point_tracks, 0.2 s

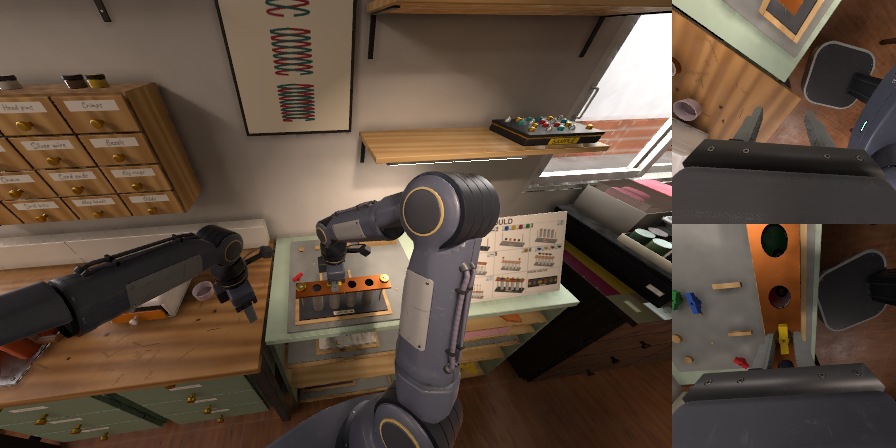R -6 185 708, 0 77 64, 13 63 -77, 26. L -228 213 583, 0 77 63, 60 51 -62, 60. Base. Camera 739, 0 -77 -63
0: (332.9, 256.3, 0.631)
1: (332.3, 276.5, 0.725)
2: (334.2, 288.7, 0.690)
10: (232.9, 277.0, 0.507)
11: (252.0, 318.0, 0.558)
12: (240.8, 295.1, 0.608)
base: (0.000, 0.000, 0.000)

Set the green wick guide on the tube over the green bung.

0: (333.2, 251.9, 0.624)
1: (332.6, 272.9, 0.717)
2: (334.4, 285.1, 0.682)
10: (233.0, 277.0, 0.507)
11: (252.0, 318.0, 0.558)
12: (240.8, 295.1, 0.608)
